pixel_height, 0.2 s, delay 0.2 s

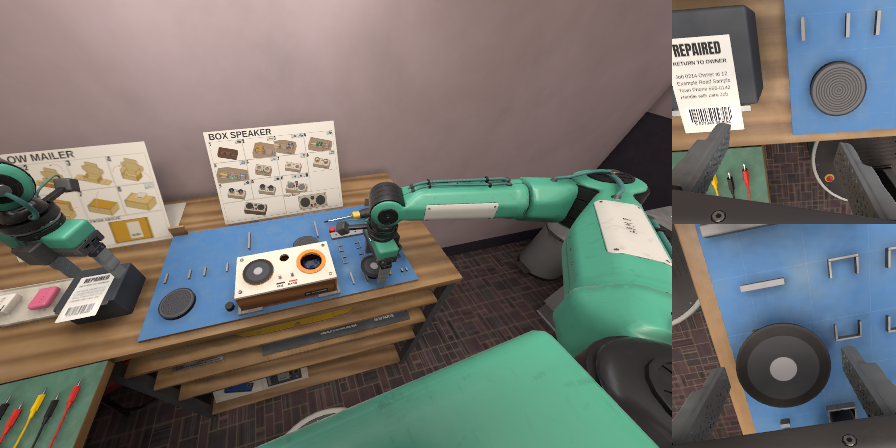R 105 519 381, 0 100 0, -24 0 97, 90. L -477 391 269, 0 100 -1, 100 0 -2, 84. Base. Camera 573, 0 70 72, 100 0 0

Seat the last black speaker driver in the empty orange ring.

R374263054500500500460 L093270182 B500500500
